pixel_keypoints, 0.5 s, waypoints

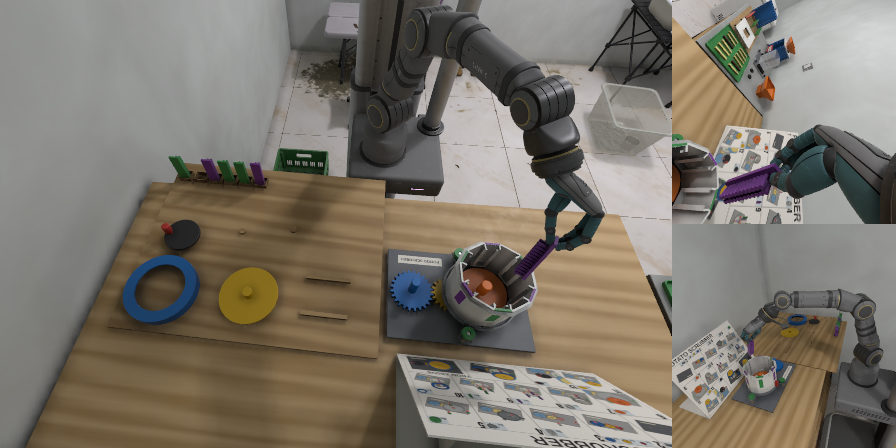R 355 26 538, -16 84 51, 80 41 -43, 1, tips 11 32 104, 21 45 105, 5 46 105. Base. Camera 1621, 0 -53 -85

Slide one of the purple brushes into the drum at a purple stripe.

R759474576715555584725561589t501511496i499496498m500494496
